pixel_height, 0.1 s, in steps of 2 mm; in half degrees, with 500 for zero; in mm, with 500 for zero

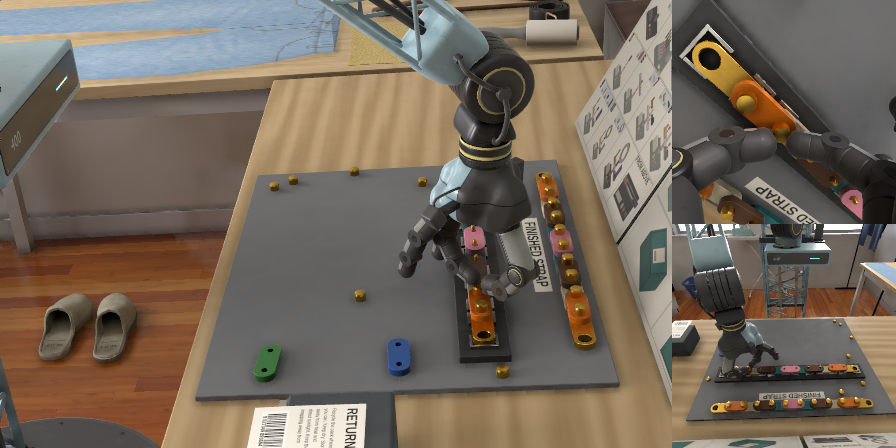R 117 706 1150, -5 100 6, -67 -8 74, 7, tips 0 -18 157, 30 96 176, 0 12 160, -30 95 176. Camera 1512, -4 47 88, 100 9 0

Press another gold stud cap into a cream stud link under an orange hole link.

R479284402500500500504t500498500i500500500m500502500r500500500
